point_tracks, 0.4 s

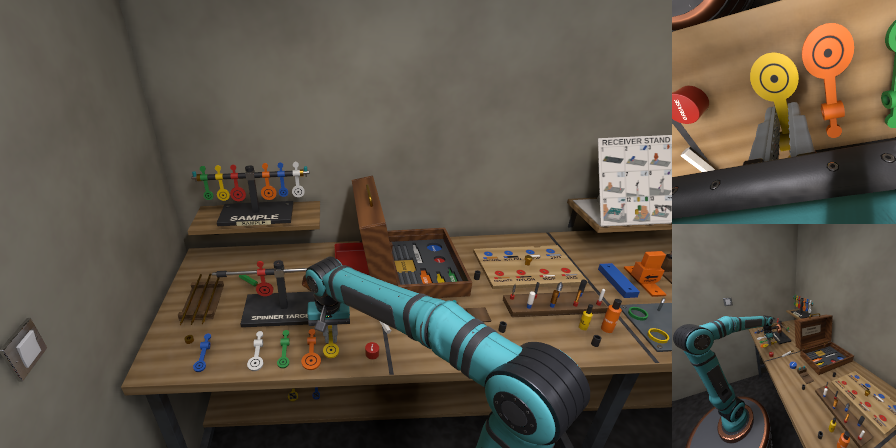R -15 320 1192, 5 84 55, -100 5 0, 12. Base. Camera 939, -4 -86 -52
0: (327.4, 305.4, 1.126)
1: (335.3, 336.1, 1.192)
2: (324.2, 336.7, 1.192)
base: (0.000, 0.000, 0.000)

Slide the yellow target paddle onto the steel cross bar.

0: (295.2, 298.6, 1.100)
1: (303.3, 323.2, 1.185)
2: (296.2, 323.5, 1.185)
